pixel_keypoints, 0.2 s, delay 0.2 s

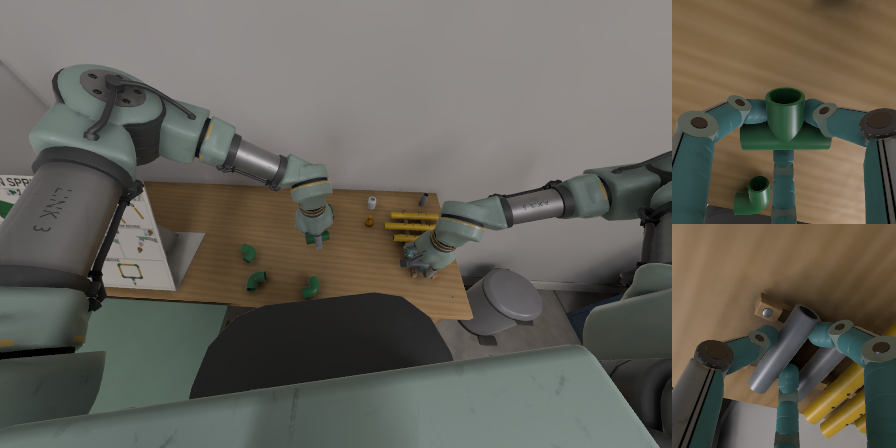R 239 111 628, 1 49 87, 6 -87 49, 32, tips 0 -13 150, 22 18 147, -23 18 147. L -57 31 650, -2 47 88, 73 -60 33, 29, tips 0 22 145, 18 -10 146, -22 -13 146. Base. Head -7 53. Camera 599, 0 -60 -80

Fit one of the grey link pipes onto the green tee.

R600530504585564510582546498t500521490i500493499m500493499 L474485495482512490471517506t500469481i461519468m543523464 B500500500 E500500
